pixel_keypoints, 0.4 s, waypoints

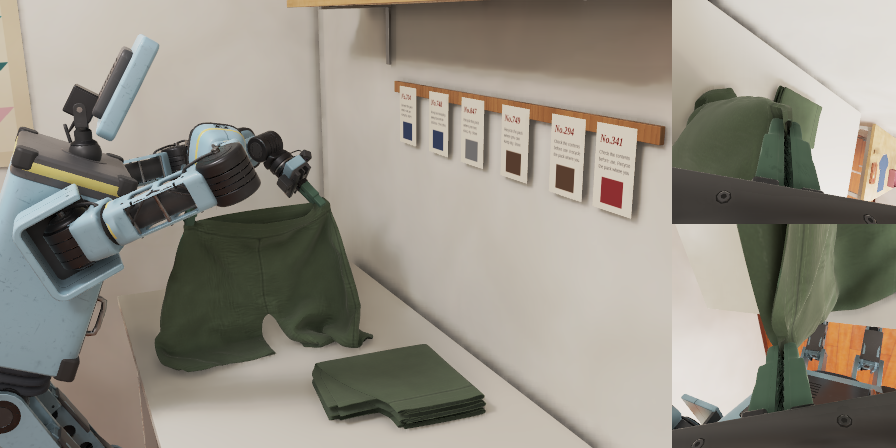R -348 -12 1859, -29 78 55, 44 62 -65, 3. L -42 -53 1984, 68 71 -20, 26 -48 -84, 3. Base. Camera 1589, -3 -96 -26

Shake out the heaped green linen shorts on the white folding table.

R361454534350509531352514534 L448435526478486532477489529 B500500500
